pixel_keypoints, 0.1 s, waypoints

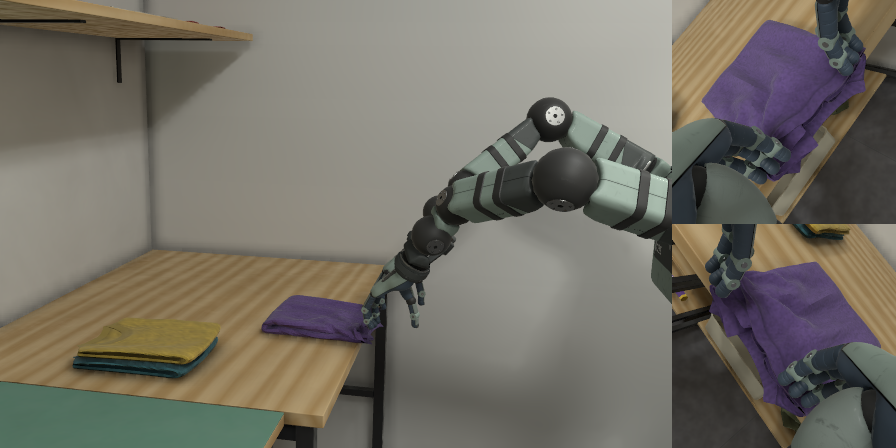R 135 160 1482, 9 99 5, -99 9 -4, 66, tips 12 0 104, 18 79 105, 3 79 105, -11 79 102. L 111 182 1362, 15 94 29, 90 -1 -44, 65, tips 12 0 104, 18 -78 105, 3 -78 105, -11 -79 102. Base. Camera 497, 2 -98 -20

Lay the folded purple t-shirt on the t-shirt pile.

R571530503587621502543614502t500500500i500499500m500499500r500499500 L562561493581655502536638500t500500500i500500500m500499500r500500500 B500500500
